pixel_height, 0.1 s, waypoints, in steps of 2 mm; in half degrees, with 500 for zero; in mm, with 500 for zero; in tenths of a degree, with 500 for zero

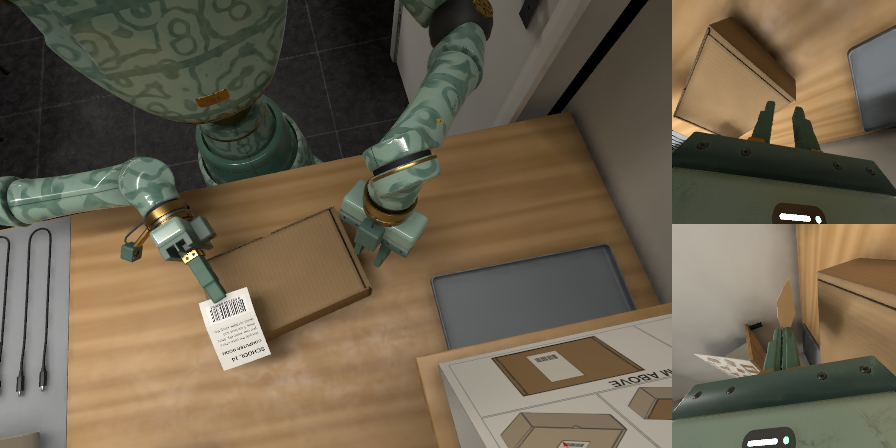R -218 613 107, 55 23 -80, -9 97 22, 0. L 17 628 172, -16 96 -25, 83 0 -56, 26. Base. Camera 1578, -6 94 33, 100 6 0

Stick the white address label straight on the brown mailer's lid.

R236268478500503500499 L369252475501498500500 B500500500
